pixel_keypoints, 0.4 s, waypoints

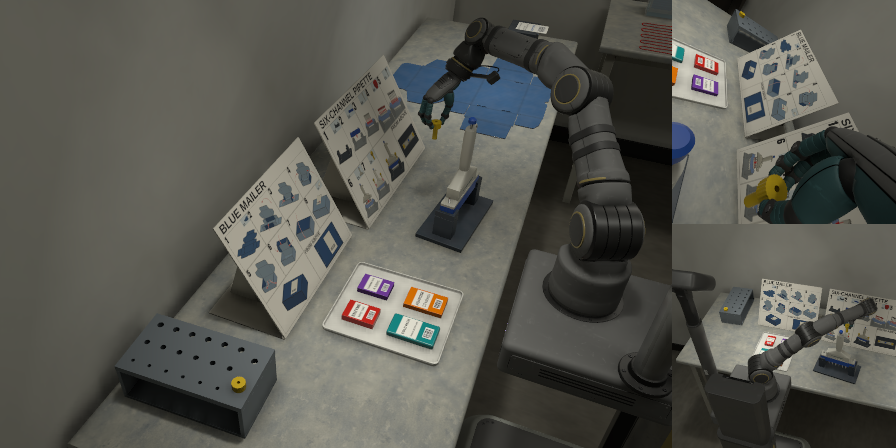R 235 -240 1473, 1 77 64, -93 24 -27, 16, tips 13 24 104, 20 54 105, 5 52 105. Base. Camera 991, 2 -78 -63

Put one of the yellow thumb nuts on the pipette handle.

R641306532638371529630374532t501512497i499493498m500495498 B500500500
